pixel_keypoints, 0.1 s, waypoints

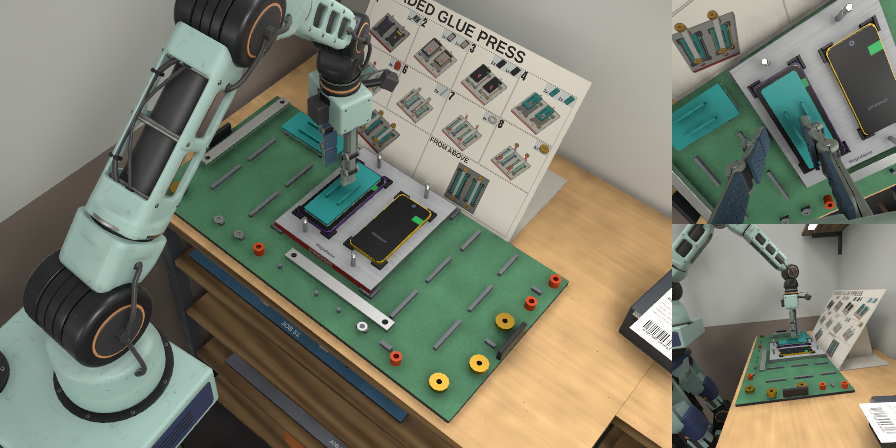R 5 -102 1427, -1 62 78, 55 66 -52, 42. Base. Camera 1137, 1 -62 -78

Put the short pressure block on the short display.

R489282537492342536484378533 B500500499
